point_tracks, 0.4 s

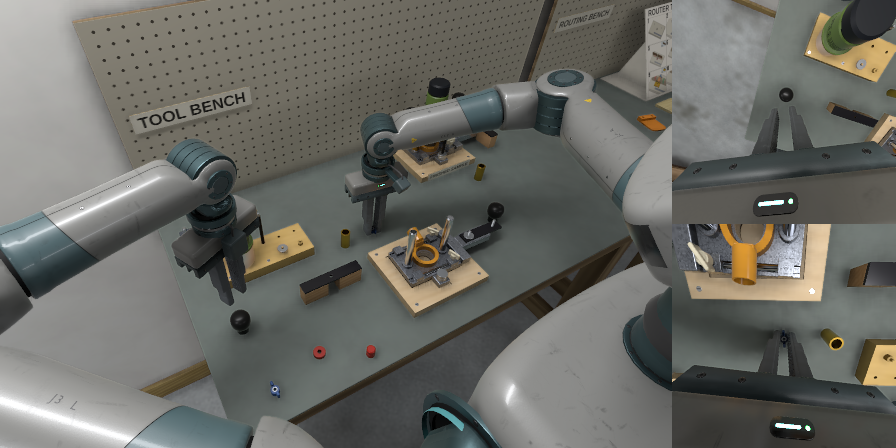R 87 8 1039, 0 70 72, -93 26 -26, 15. L -177 115 747, -1 70 71, 56 -59 59, 20. Base. Camera 761, 0 -70 -71
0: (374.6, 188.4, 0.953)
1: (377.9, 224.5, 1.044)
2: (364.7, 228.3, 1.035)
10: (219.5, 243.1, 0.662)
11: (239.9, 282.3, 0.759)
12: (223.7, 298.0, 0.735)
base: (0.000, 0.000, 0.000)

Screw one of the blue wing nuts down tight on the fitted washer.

0: (377.6, 178.1, 0.931)
1: (377.6, 216.5, 1.019)
2: (369.9, 218.8, 1.014)
10: (219.5, 243.1, 0.662)
11: (240.0, 282.3, 0.759)
12: (223.8, 298.0, 0.735)
